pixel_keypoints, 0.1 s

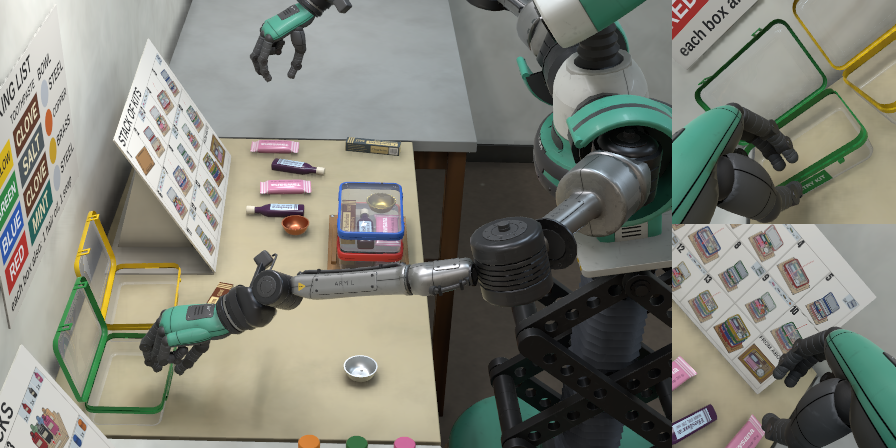R -111 -297 2094, -9 85 51, -94 10 -33, 34, tips 15 23 124, 24 72 125, 7 72 125, -10 40 66, -21 39 59. L -246 206 1581, -35 79 51, 94 30 18, 17, tips 14 -31 124, 24 -62 125, 6 -63 125, -10 -40 66, -22 -39 59. Base. Camera 1075, 1 -84 -54

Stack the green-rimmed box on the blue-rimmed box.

R447187500t500501500i500500500m500500500r500500500l500500500 L358625505346720504325711505t500499500i500501500m500501500r500499499l500500500 B500500500
